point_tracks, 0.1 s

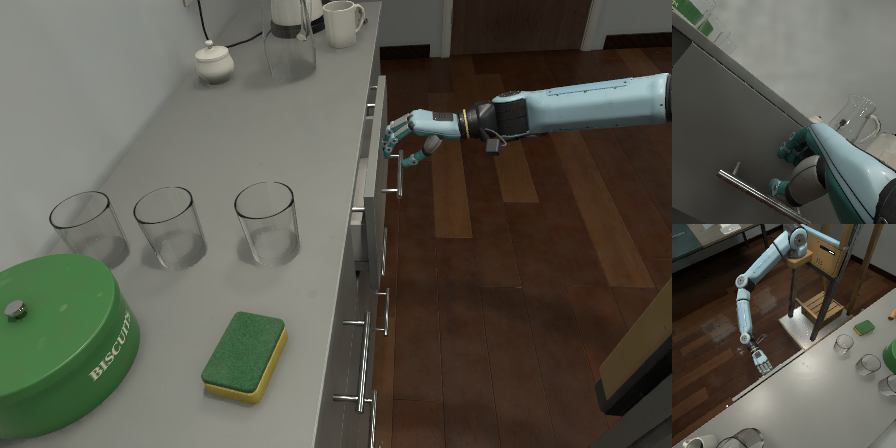R 131 -143 1013, -58 56 59, -81 -50 -32, 31, tips 14 24 125, 21 69 125, 4 71 126, -12 70 122, -28 72 109. Camera 1299, -10 -75 -66
0: (437.1, 115.4, 0.942)
1: (406.3, 161.5, 1.021)
2: (387.6, 148.4, 1.005)
3: (0.014, 0.024, 0.125)
4: (0.021, 0.069, 0.125)
5: (0.004, 0.071, 0.126)
6: (-0.012, 0.070, 0.122)
7: (-0.028, 0.072, 0.109)

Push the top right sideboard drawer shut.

0: (417.1, 115.9, 0.946)
1: (388.5, 161.9, 1.026)
2: (368.7, 148.3, 1.009)
3: (0.015, 0.024, 0.125)
4: (0.021, 0.070, 0.125)
5: (0.004, 0.075, 0.126)
7: (-0.027, 0.072, 0.109)
